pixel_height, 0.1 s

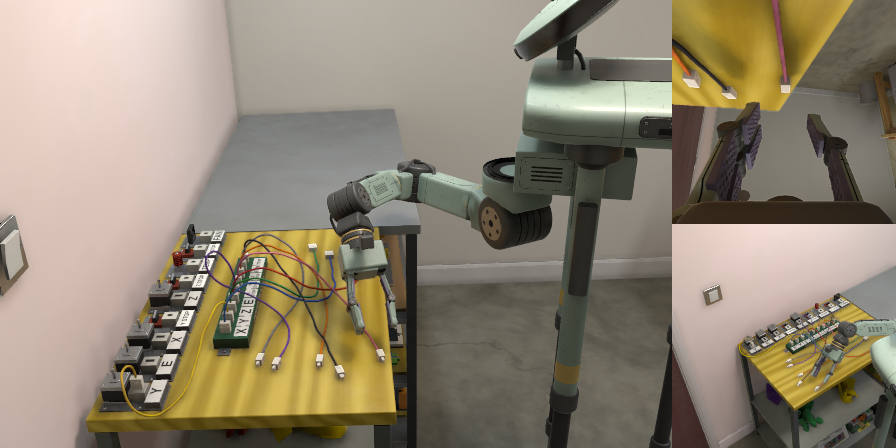R 39 686 1064, 16 63 -76, 98 0 20, 50. Base. Camera 754, -2 42 91, 100 5 0

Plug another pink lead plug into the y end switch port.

R375322062500500500468 B500500500
